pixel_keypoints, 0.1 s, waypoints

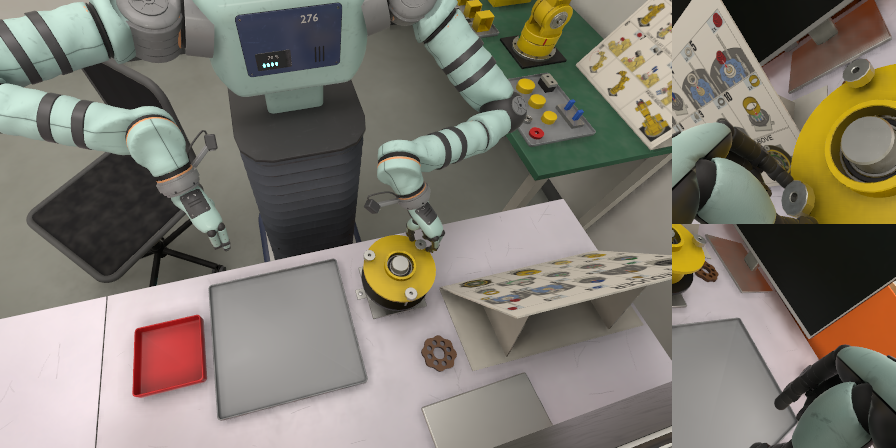R -211 24 664, -1 51 86, 55 72 -42, 20, tips 13 17 104, 13 62 106, 6 37 62. L 181 41 780, 0 51 86, -77 -55 32, 17, tips 13 -19 104, 13 -59 105, 6 -37 62. Base. Camera 832, 1 -50 -86

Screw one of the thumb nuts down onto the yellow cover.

R363462500378505502390532498t500500500i500500500m500500500 L596483500577521499588533502t500497500i500504500m500501499 B500500500
